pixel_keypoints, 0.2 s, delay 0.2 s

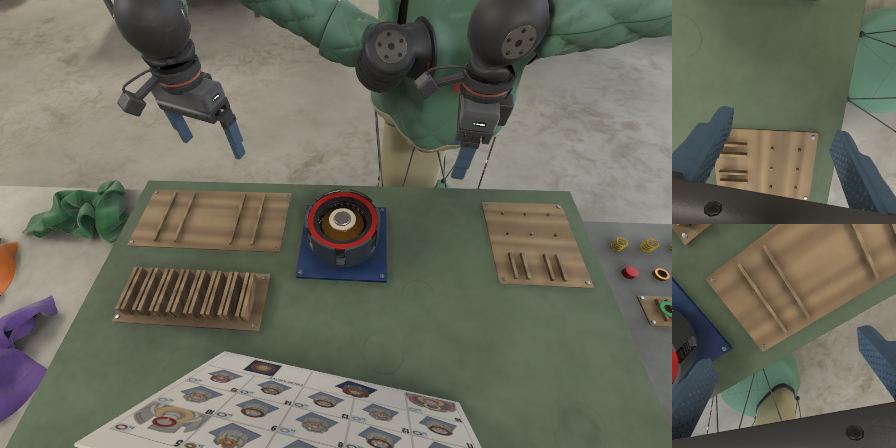R -228 -149 603, 5 57 82, -91 -31 27, 110. L 215 -121 568, 4 57 82, 25 -80 54, 77. Camera 629, -5 -57 -82

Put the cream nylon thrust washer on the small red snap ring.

R347288500405391500348365500 L670289490644357492644414492
